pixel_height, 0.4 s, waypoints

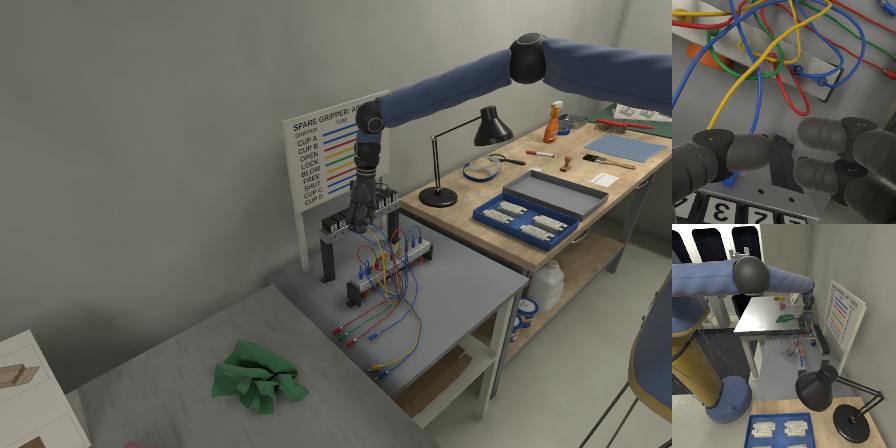R 37 702 1052, -9 99 -11, -49 -14 -86, 14, tips 0 -19 159, 15 18 160, -15 18 160. Base. Camera 941, -4 54 84, 100 7 0

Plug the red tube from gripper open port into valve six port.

R349246241499452496501t500500500i500501500m500501500
